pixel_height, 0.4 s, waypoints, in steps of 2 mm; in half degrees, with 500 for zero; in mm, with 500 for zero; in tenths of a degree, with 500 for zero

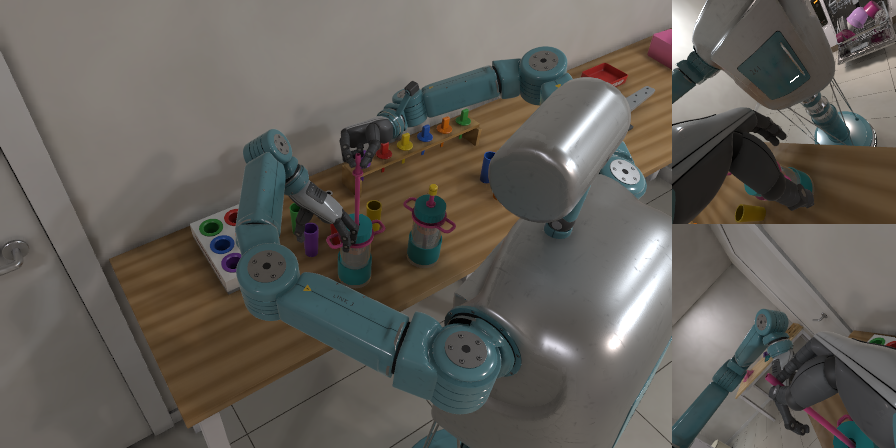R 38 713 861, -7 4 -100, -100 6 7, 0, tips 15 36 124, 16 56 125, 7 45 63. L -29 850 780, 1 100 -1, -97 1 24, 80, tips 15 1 125, 21 -94 125, 4 -95 125. Base. Camera 1917, 0 72 70, 100 1 0

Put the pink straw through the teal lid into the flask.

R356188566500500500501t500506498i501493498m500500500 L323240533500500500501t501500500i500500500m500500500 B500500500
